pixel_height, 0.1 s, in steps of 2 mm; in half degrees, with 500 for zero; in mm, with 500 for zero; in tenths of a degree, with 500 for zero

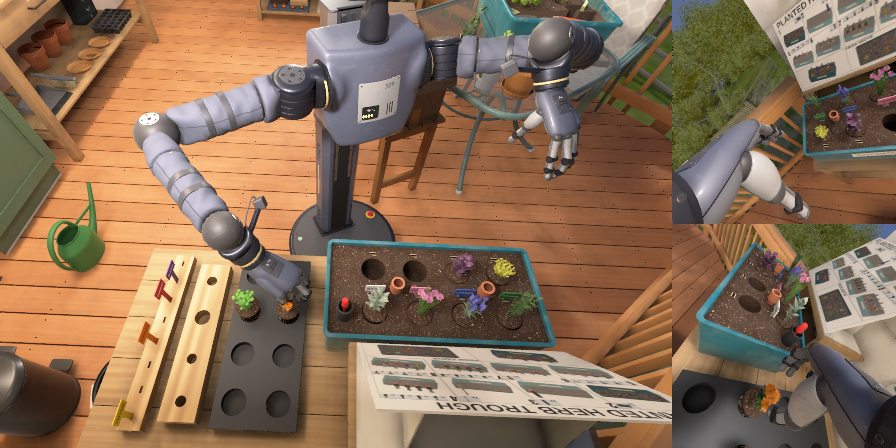R -83 724 328, 0 100 0, 94 0 -35, 51, tips 15 14 124, 24 80 125, 6 80 125, -10 40 66, -21 39 59. L 440 508 547, 0 100 0, -41 0 91, 96, tips 15 12 123, 21 -106 124, 4 -106 125, -13 -107 122, -28 -104 102. Base. Camera 1699, 3 82 57, 100 -4 0

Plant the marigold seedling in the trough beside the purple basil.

R283289486500500500499t500500500m500500501r500500500l500500500 L530155596 B500500500
